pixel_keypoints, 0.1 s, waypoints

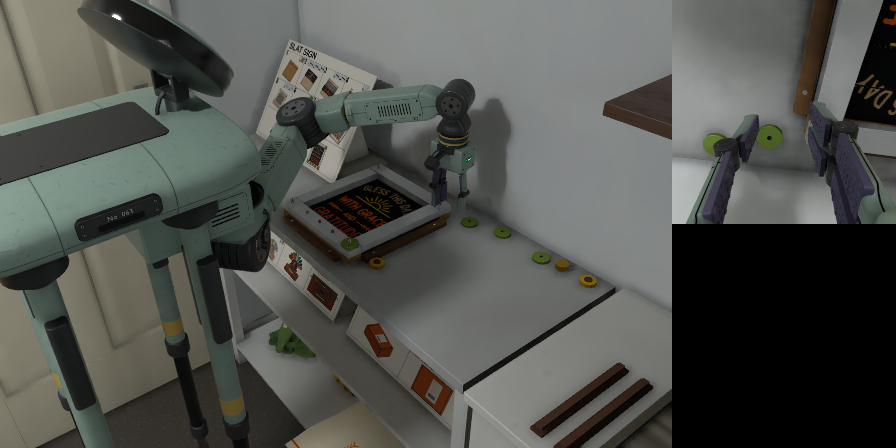R 259 -54 1457, 5 82 56, -69 -38 62, 49. Base. Camera 848, -5 -83 -55

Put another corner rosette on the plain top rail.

R637401525644477523622461524 B500500500
